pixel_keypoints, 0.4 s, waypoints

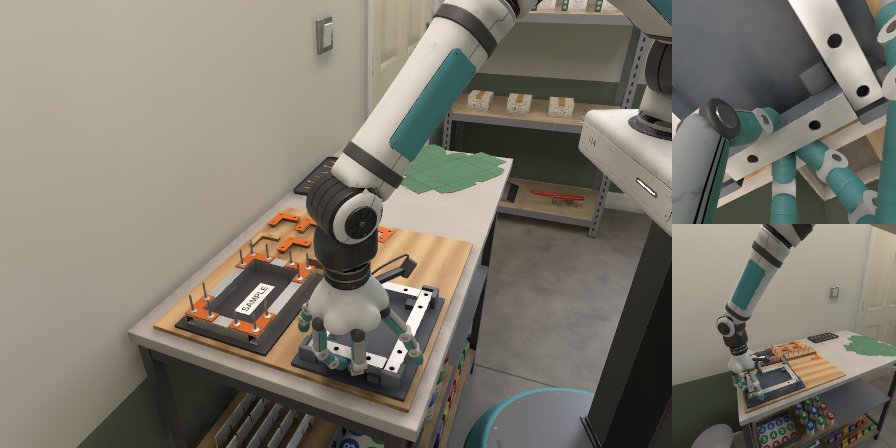R 22 188 713, 5 83 56, -39 53 -75, 17, tips 0 -17 147, 89 -29 145, 9 13 146, -9 13 147, -89 -29 145. Base. Camera 560, -3 -87 -50

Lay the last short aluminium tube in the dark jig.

R513603515517691499511707514t499518490i501500500m501489496r501485493l500500500 B500500500
